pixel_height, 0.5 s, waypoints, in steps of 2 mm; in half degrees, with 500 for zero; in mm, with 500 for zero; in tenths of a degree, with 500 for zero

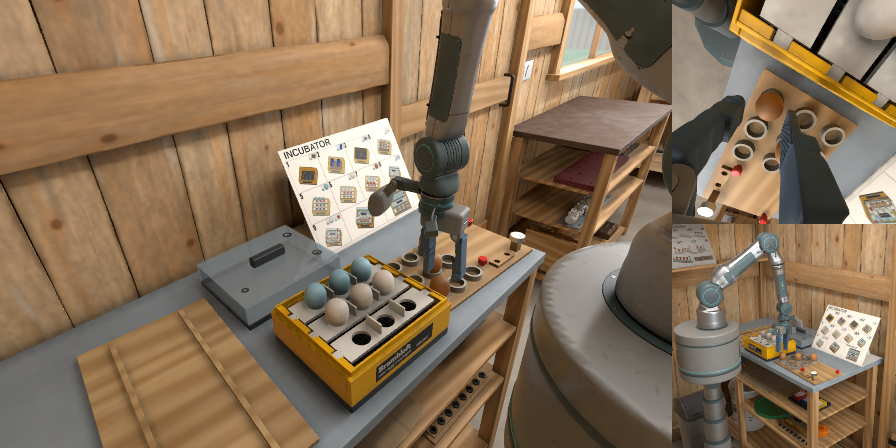R 181 492 681, 0 100 0, -80 0 60, 49. Base. Camera 1420, -2 49 87, 100 5 0

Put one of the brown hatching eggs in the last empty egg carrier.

R429284440 B500500500
